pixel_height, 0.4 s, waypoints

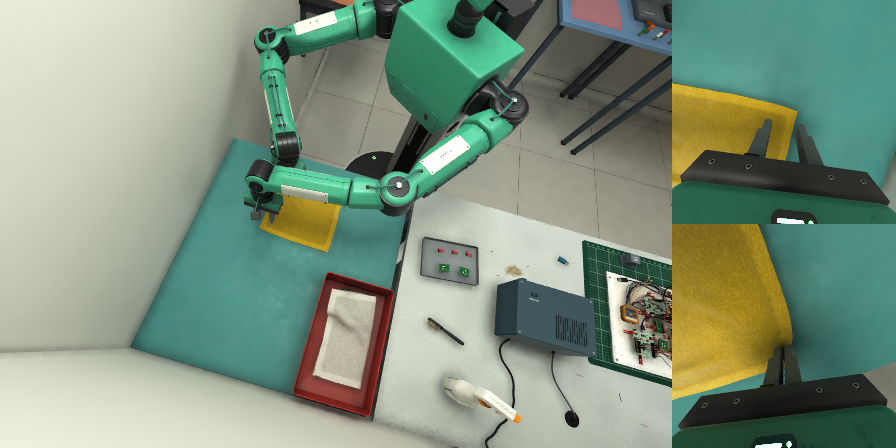R -78 997 575, -1 100 4, -87 -3 49, 4. L -146 949 389, -5 98 -19, -96 1 28, 36. Base. Camera 1020, 9 93 37, 100 -10 0

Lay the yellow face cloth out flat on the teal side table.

R289176023500500500499 L261218064498505501500 B500500500
